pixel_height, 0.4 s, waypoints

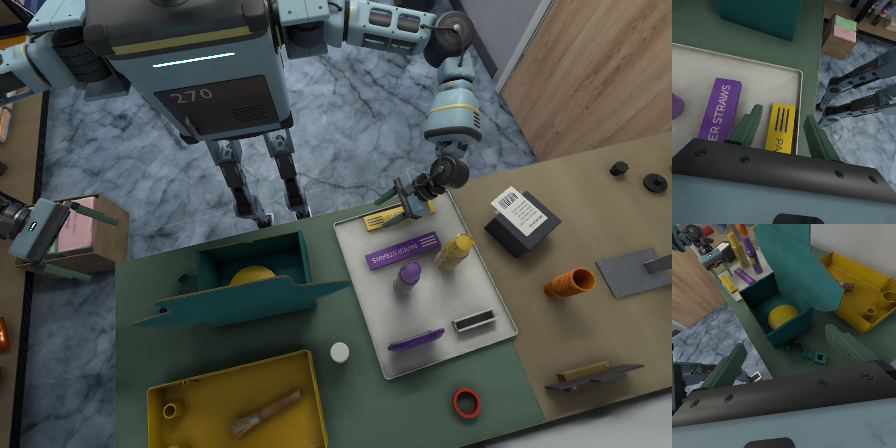R -505 656 215, 79 58 -18, -23 0 -97, 110. L 101 863 376, -69 71 -17, -25 -1 97, 59. Base. Camera 940, -3 93 37, 100 3 0

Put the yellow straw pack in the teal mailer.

R097247284 L382218030500496500495
